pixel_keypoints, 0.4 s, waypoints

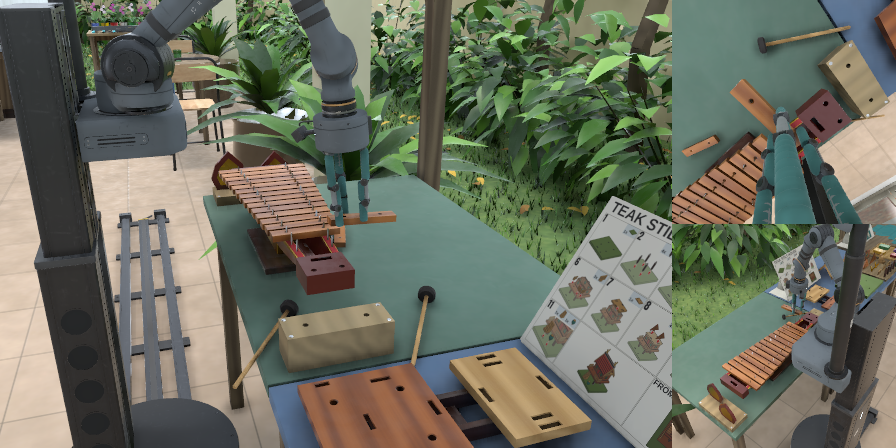R 26 -19 1181, 9 92 39, 30 35 -89, 41. Base. Camera 614, 0 -93 -38

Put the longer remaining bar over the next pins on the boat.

R460396503463476500470490508 B500500500
